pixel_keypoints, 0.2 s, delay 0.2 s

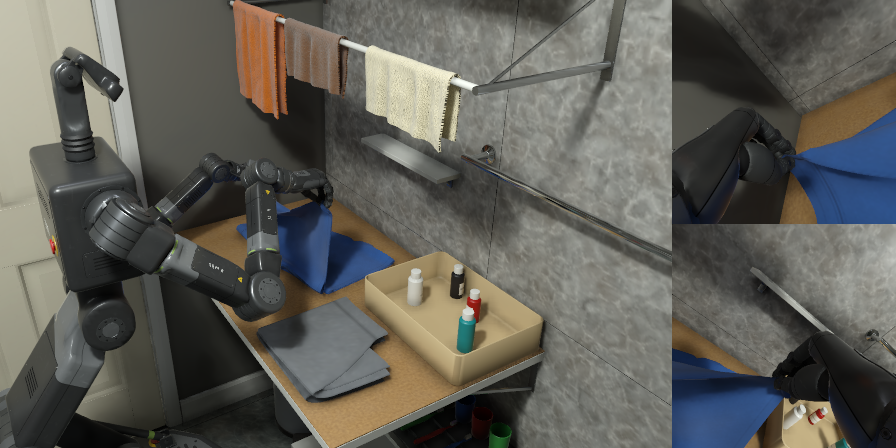R -39 -60 1712, 39 66 64, 73 -65 22, 0, tips 15 44 125, 22 54 127, 2 51 125, -12 47 122, -28 49 109. L -236 -110 2095, 27 65 71, -57 70 -42, 0, tips 15 -39 124, 22 -51 126, 5 -49 125, -12 -47 122, -28 -49 110. Base. Camera 1806, -1 -89 -46

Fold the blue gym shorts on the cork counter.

R464416499482468499487461499t505536482i497477490m502491495r500500500l500501500 L413409500425451500428445500t505468483i497521490m500509495r500500500l500499500 B499500500
